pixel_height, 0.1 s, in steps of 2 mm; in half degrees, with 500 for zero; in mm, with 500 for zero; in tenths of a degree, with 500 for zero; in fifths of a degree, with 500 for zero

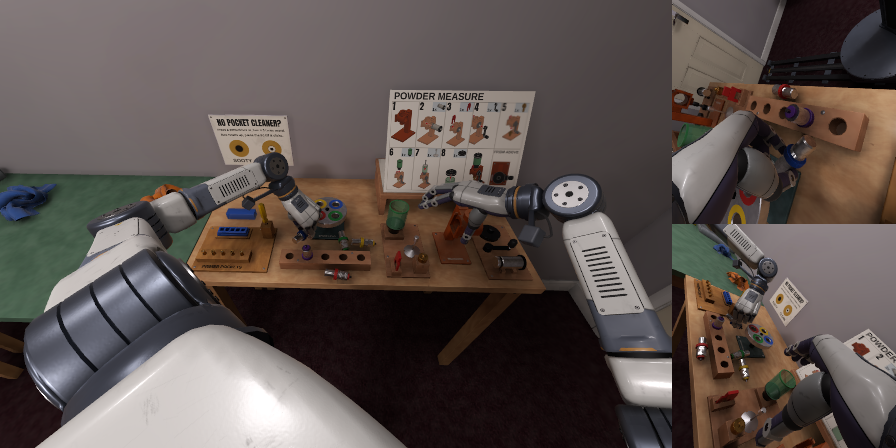R 242 429 412, -26 94 22, -71 -34 62, 96, tips 15 -12 123, 21 106 124, 4 106 125, -13 107 122, -28 104 102. L -92 599 531, 1 98 22, -78 -13 62, 9, tips 15 -30 124, 15 -64 125, 7 -44 63, -10 -41 57, -22 -42 51. Base. Head 42 47. Camera 1484, 0 73 69, 100 0 0

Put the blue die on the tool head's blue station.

R443220528 L294222448487496497491t504469487i507533485m500499500r499499499l500500500 B500500500 E499500
